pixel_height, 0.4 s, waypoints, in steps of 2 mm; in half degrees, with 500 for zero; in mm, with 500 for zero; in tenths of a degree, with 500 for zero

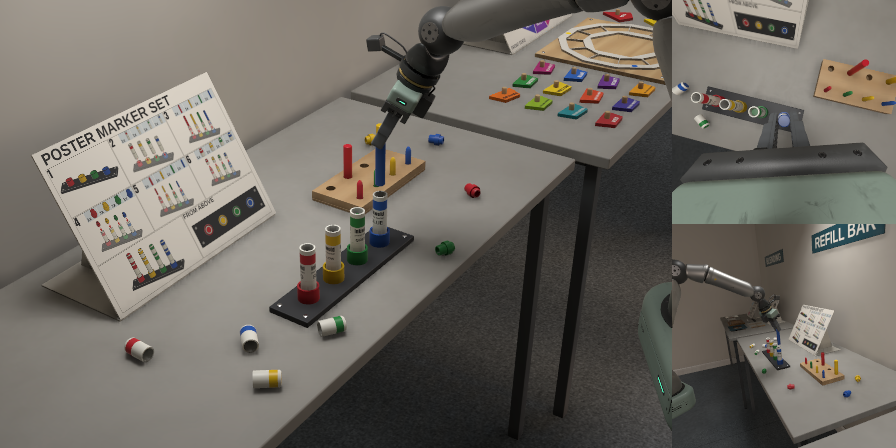R 69 711 1504, -42 90 14, 29 -1 96, 17. Base. Camera 1712, -1 51 86, 100 1 0

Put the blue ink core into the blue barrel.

R381158481500500500484 B500500500
